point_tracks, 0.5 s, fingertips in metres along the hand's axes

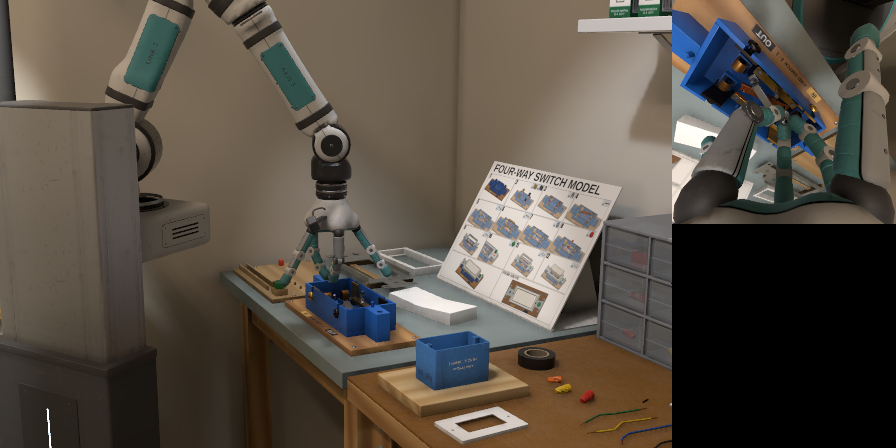R -8 95 1668, 1 98 21, -28 -20 94, 8, tips 0 -12 146, 100 -32 140, 8 10 147, -6 9 147, -100 -32 140. Base. Camera 521, -1 -98 -20
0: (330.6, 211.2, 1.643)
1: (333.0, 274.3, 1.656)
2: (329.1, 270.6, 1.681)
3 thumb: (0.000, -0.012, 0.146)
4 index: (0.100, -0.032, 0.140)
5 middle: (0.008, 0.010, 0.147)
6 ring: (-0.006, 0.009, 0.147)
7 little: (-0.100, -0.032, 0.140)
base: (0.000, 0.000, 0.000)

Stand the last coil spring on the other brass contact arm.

0: (333.2, 220.2, 1.628)
1: (335.0, 283.4, 1.643)
2: (331.9, 280.7, 1.662)
3 thumb: (0.000, -0.004, 0.142)
5 middle: (0.001, 0.005, 0.142)
6 ring: (-0.002, 0.003, 0.143)
7 little: (-0.100, -0.033, 0.140)
